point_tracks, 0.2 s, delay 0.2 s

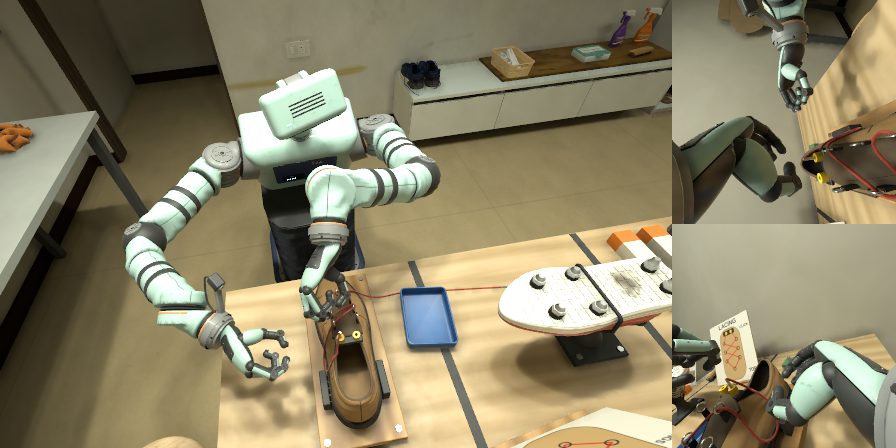R -76 213 580, 96 6 29, 18 67 -72, 6, tips 15 26 91, 15 53 92, 5 37 62. L 0 146 568, 47 86 18, 68 -49 55, 7, tips 14 -25 90, 15 -54 92, 5 -37 62. Base. Camera 705, -6 -67 -74
0: (212.5, 355.2, 0.546)
1: (288.4, 344.2, 0.590)
2: (289.7, 359.1, 0.571)
3: (0.015, 0.026, 0.091)
4: (0.015, 0.053, 0.092)
5: (0.005, 0.037, 0.062)
10: (298.8, 250.0, 0.546)
11: (340.7, 307.7, 0.575)
12: (329.4, 318.3, 0.560)
13: (0.014, -0.025, 0.090)
14: (0.015, -0.054, 0.092)
15: (0.005, -0.037, 0.062)
base: (0.000, 0.000, 0.000)

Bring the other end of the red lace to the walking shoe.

0: (213.0, 355.4, 0.546)
1: (288.8, 344.3, 0.590)
2: (290.2, 359.4, 0.571)
3: (0.015, 0.025, 0.090)
5: (0.006, 0.037, 0.063)
10: (333.5, 228.3, 0.530)
11: (358.3, 281.9, 0.596)
12: (351.8, 293.1, 0.577)
13: (0.015, -0.025, 0.090)
